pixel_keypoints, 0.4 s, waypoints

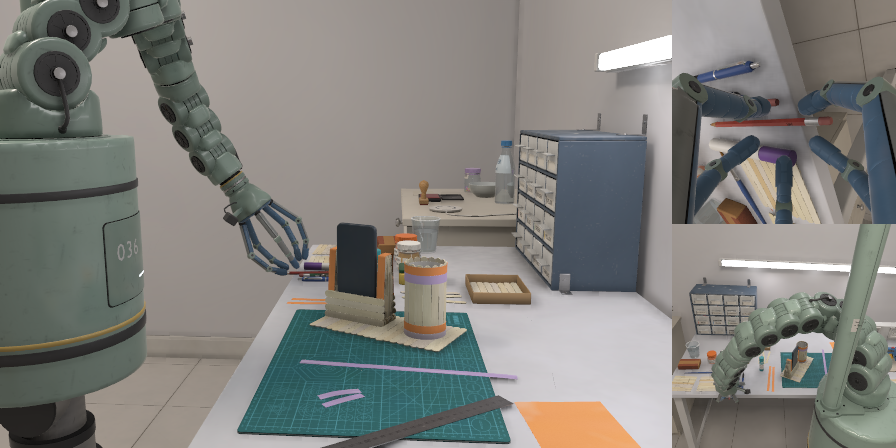R -94 83 1414, 58 80 18, -21 -6 97, 44, tips 0 -28 191, 28 -9 191, 17 23 191, -16 22 191, -26 -9 191. Camera 356, -1 -98 -17

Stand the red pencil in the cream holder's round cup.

R388517515435556501435558506t500500500i500500500m500500500r500500500l500500500
